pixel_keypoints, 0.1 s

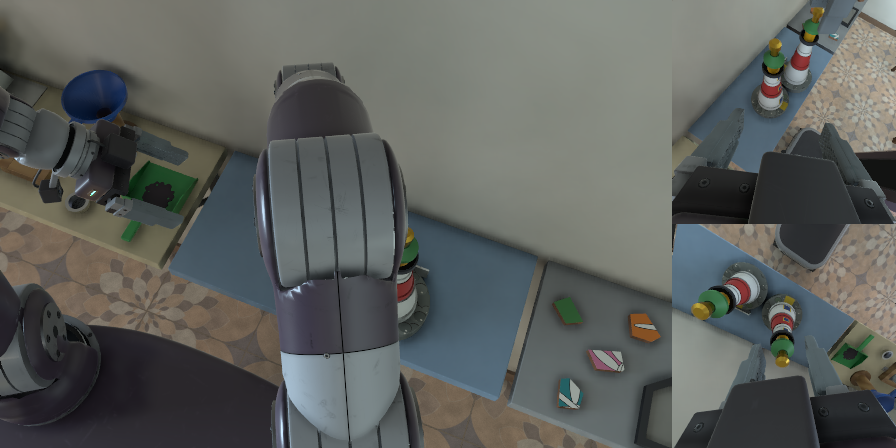R -28 -29 826, -1 45 89, -95 27 -15, 49. L -225 -50 847, 72 29 63, 4 89 -46, 91. Base. Camera 1098, 0 -45 -89

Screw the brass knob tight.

done
